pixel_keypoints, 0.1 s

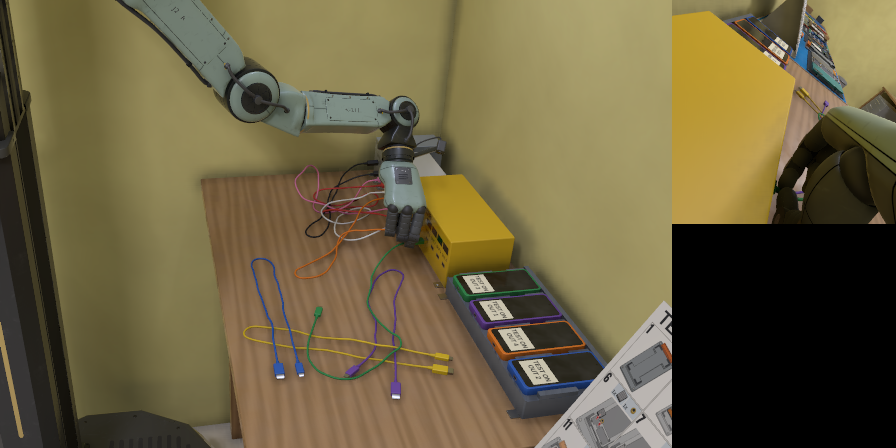R 138 41 1557, -8 91 40, 10 41 -91, 0, tips 20 49 130, 25 64 131, 8 53 83, -13 49 73. Base. Camera 830, 5 -87 -49

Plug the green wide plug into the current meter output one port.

R575447500567526500569532500t504509495i501493496m500500500r500500500 B500500500
